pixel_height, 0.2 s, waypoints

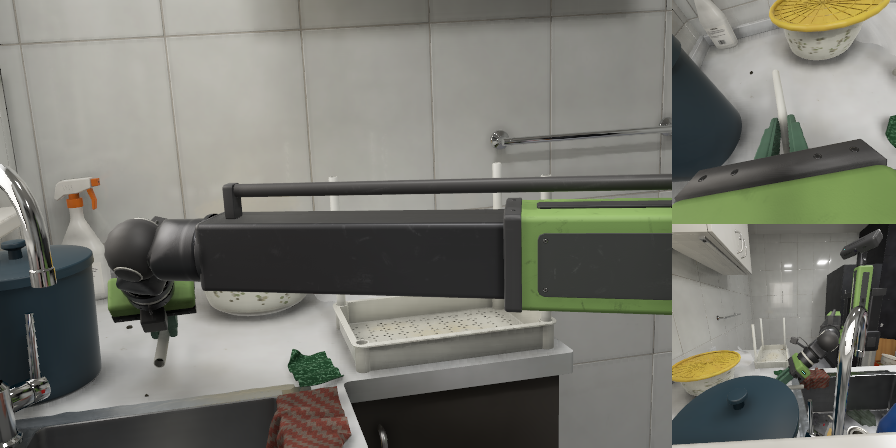R -285 338 938, -14 66 74, 98 0 19, 15. Camera 420, -1 20 98, 100 6 0

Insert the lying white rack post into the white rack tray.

R161309110500500500485
